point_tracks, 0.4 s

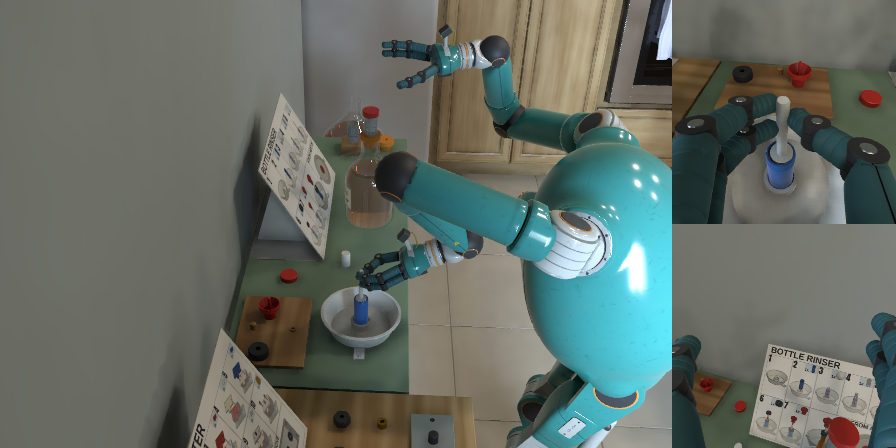R 136 -361 1869, -98 16 -9, -18 -69 71, 126, tips 0 -75 146, 12 74 147, -12 74 147. L 62 114 1793, -93 32 19, -2 -54 84, 5, tips 0 11 145, 12 -12 146, -12 -11 147. Base. Camera 1269, -1 -82 -57
0: (445.5, 57.5, 1.880)
1: (402.1, 83.1, 1.818)
2: (387.4, 48.0, 1.921)
3: (0.000, -0.075, 0.146)
4: (0.012, 0.074, 0.147)
5: (-0.012, 0.074, 0.147)
10: (415.1, 257.8, 1.770)
11: (363.1, 271.6, 1.803)
12: (363.7, 278.5, 1.782)
13: (0.000, 0.011, 0.145)
14: (0.012, -0.012, 0.146)
15: (-0.012, -0.011, 0.147)
base: (0.000, 0.000, 0.000)

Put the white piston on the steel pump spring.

0: (445.5, 57.6, 1.881)
1: (402.1, 83.2, 1.818)
2: (387.4, 48.1, 1.921)
10: (414.8, 261.6, 1.776)
11: (363.1, 276.1, 1.807)
12: (363.5, 281.6, 1.790)
13: (0.000, 0.005, 0.143)
14: (0.012, -0.008, 0.145)
15: (-0.012, -0.007, 0.145)
